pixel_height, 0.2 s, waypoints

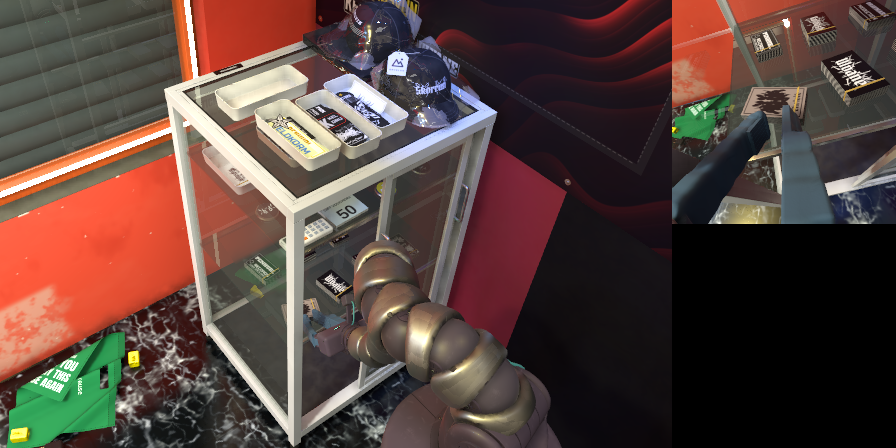R 7 1388 1059, -49 52 70, 84 6 54, 20. Camera 1417, 3 70 71, 100 -5 0

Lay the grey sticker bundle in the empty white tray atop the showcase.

R313311028498504501500
